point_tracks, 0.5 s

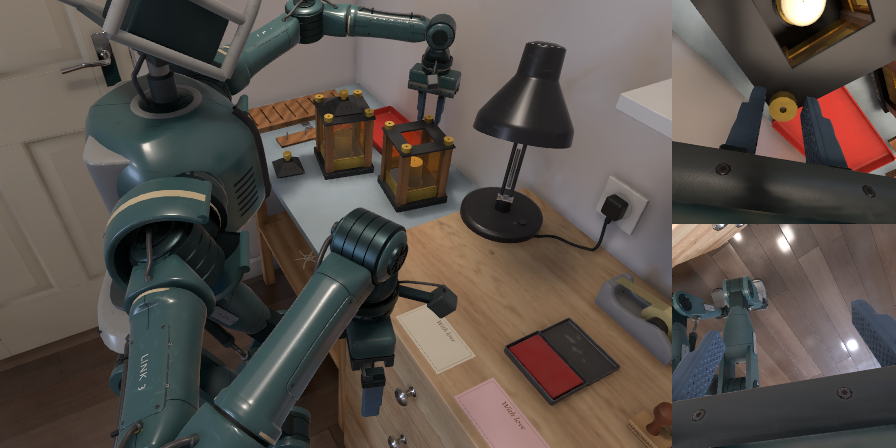R 33 177 649, 0 75 66, 13 66 -74, 110. L 227 -261 1247, 0 75 67, -89 -30 33, 32. Base. Camera 1597, 0 -75 -67
0: (364.9, 301.3, 0.569)
1: (353.1, 321.7, 0.697)
2: (370.2, 410.3, 0.600)
10: (434.7, 69.5, 1.167)
11: (418.1, 113.6, 1.256)
12: (438.3, 118.5, 1.239)
base: (0.000, 0.000, 0.000)

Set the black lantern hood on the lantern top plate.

0: (364.9, 301.2, 0.569)
1: (353.1, 321.6, 0.697)
2: (370.2, 410.2, 0.600)
10: (430.8, 57.9, 1.150)
11: (414.0, 103.5, 1.238)
12: (434.3, 108.5, 1.220)
